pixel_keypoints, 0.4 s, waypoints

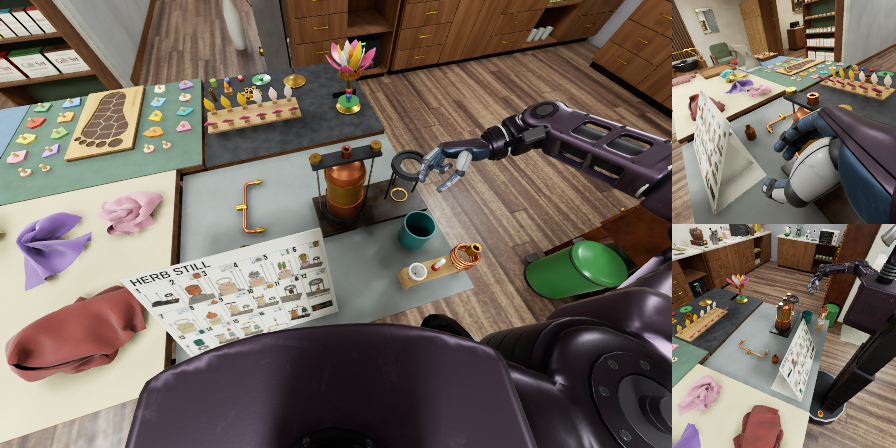R 203 -88 472, -50 82 29, -76 -57 30, 28, tips 12 19 104, 20 60 105, 5 59 105, -8 34 55, -18 33 50. Base. Camera 717, 0 -48 -88

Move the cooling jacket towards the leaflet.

R631355509606444506582425510t500500500i500500500m500501500r500500500l500500499 B472508470
